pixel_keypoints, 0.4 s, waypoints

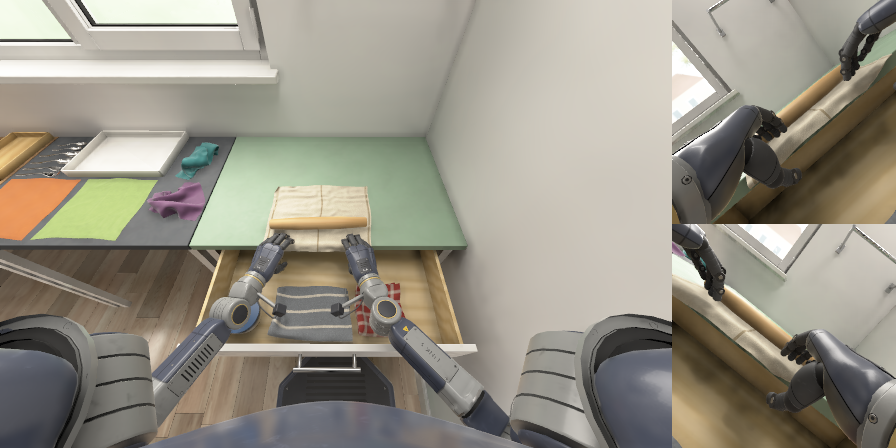R 39 93 705, -17 -6 98, -21 -97 -9, 62, tips 15 8 124, 21 85 126, 4 86 125, -13 86 121, -27 85 110. L -153 91 704, 22 -5 97, -27 96 11, 61, tips 15 -9 125, 21 -85 125, 4 -85 126, -13 -86 121, -27 -88 109. Base. Head 0 54. Camera 1427, 0 -58 -81

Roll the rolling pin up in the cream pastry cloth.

R520557508513560506509528507t500499500i500501500m500500500r500500500l499503499 L432555511448563510455523508t500500500i500500500m500500500r500500500l500500500 B500500500
